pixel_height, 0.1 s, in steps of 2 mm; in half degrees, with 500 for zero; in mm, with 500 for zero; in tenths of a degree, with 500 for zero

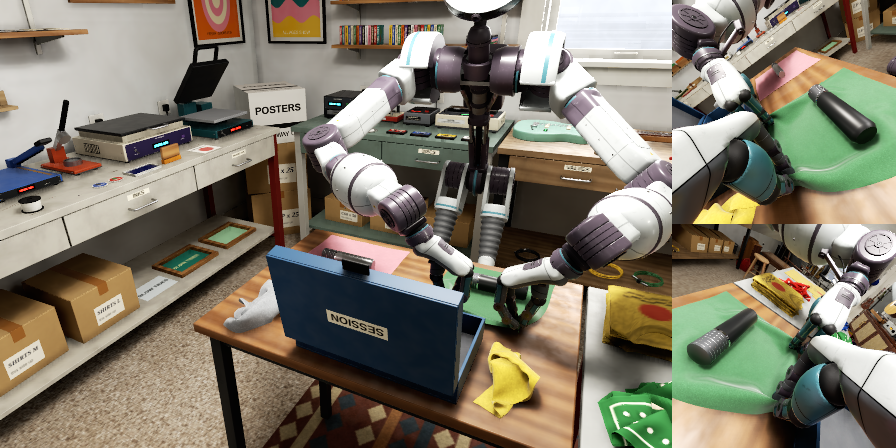R 249 616 892, -1 100 -2, 89 0 -46, 0, tips 22 47 154, 32 63 155, 6 58 154. L 388 619 827, 0 100 -1, 89 -1 -46, 0, tips 21 -48 154, 31 -65 155, 6 -62 154. Base. Camera 1456, -1 42 91, 100 2 0

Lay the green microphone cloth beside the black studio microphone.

R449291429496500502501t502524492i497486494m501496498 L518307428496500503500t502479493i498515494m500505497 B500500500
